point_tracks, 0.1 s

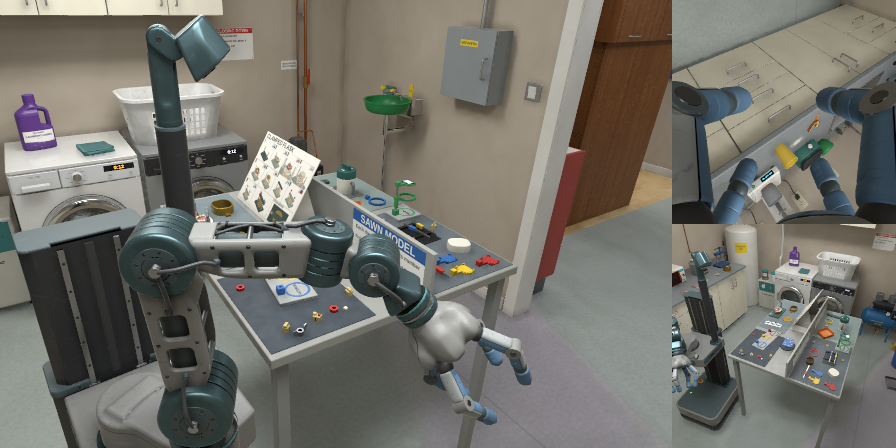R 232 240 724, 68 70 21, 65 -44 -62, 86, tips 0 -53 157, 52 0 157, 0 52 157, -52 0 157. Base. Camera 1667, 3 -90 -44
0: (438.5, 330.3, 0.699)
1: (460.7, 390.8, 0.757)
2: (520.4, 374.0, 0.691)
3: (0.000, -0.053, 0.157)
4: (0.052, 0.000, 0.157)
5: (0.000, 0.052, 0.157)
6: (-0.052, 0.000, 0.157)
base: (0.000, 0.000, 0.000)

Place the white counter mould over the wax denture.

0: (437.8, 329.6, 0.701)
1: (459.9, 390.1, 0.758)
2: (519.5, 373.1, 0.693)
6: (-0.053, 0.000, 0.157)
base: (0.020, 0.001, 0.065)
